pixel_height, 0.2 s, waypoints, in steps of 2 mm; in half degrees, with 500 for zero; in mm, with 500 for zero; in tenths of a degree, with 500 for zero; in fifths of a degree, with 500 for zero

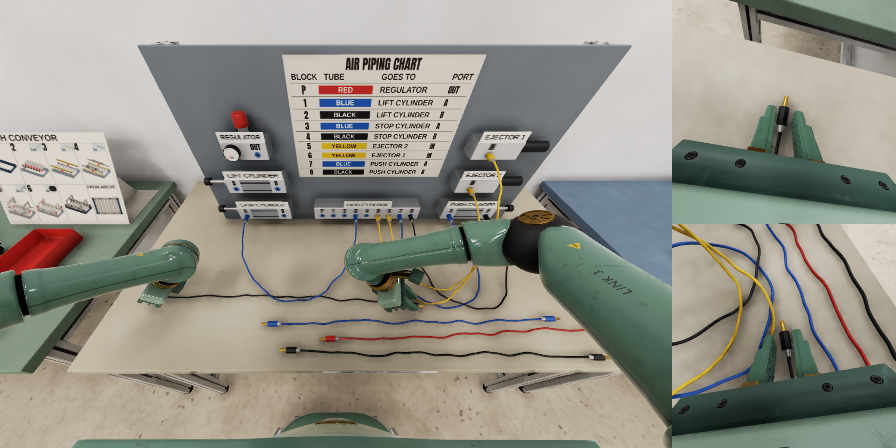R 196 560 247, 67 74 -10, -16 0 -99, 21. L -483 561 269, -68 74 -1, 0 1 100, 21. Base. Head 0 47. Camera 1386, 0 73 68, 100 0 0

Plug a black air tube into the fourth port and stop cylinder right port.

R410302408500500500500 L155294408500500500500 B500500500
